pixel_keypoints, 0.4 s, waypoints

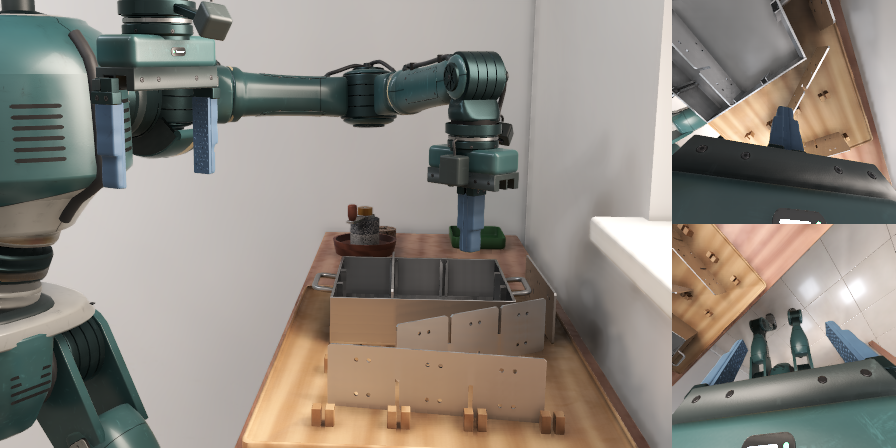R -163 -53 839, -1 98 19, -53 16 -83, 110. L 171 23 1145, 0 98 19, 65 14 -74, 0. Base. Camera 397, 0 -98 -19

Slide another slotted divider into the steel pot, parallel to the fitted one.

R322219500 L638404472646553462624543483 B500500500
